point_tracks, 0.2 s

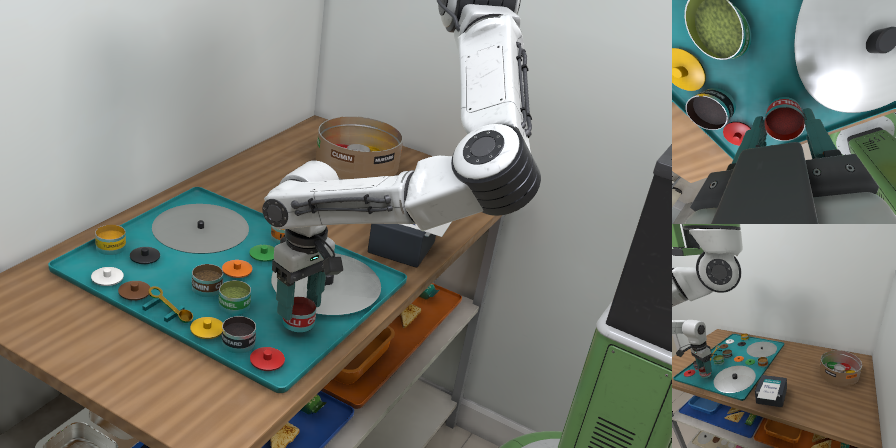R -62 137 1414, -10 86 50, 74 -28 62, 54. Base. Camera 893, 10 -86 -50
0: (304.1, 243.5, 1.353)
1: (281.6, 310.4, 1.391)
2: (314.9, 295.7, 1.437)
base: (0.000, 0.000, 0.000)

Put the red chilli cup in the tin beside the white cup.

0: (308.1, 216.2, 1.358)
1: (287.7, 282.6, 1.398)
2: (316.6, 270.6, 1.439)
